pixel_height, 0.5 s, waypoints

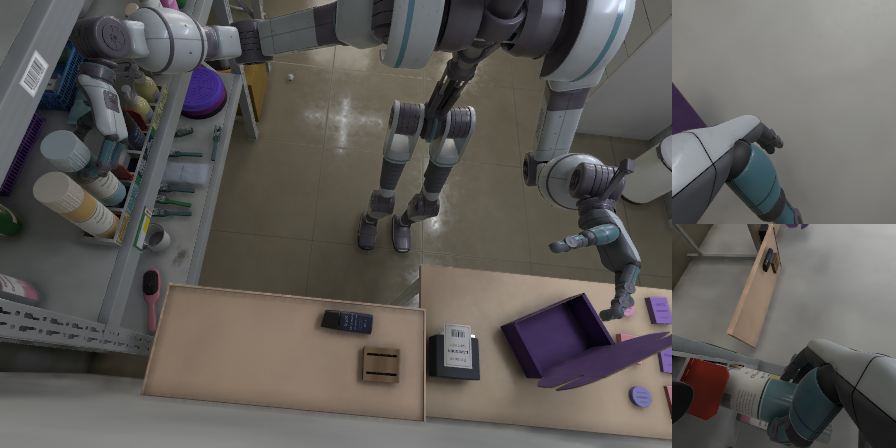R -498 750 427, -64 48 -60, 68 1 -73, 56, tips 23 20 153, 30 96 155, 6 95 155. L 493 665 166, -81 -15 -57, -58 -4 82, 119, tips 21 13 152, 30 -130 154, 6 -130 154. Base. Camera 1045, 5 93 36, 100 -6 0

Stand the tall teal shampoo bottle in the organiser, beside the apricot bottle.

R085162284501498501485t500529494i499481497m500489497 L586277379500500500500t500500500 B500500500
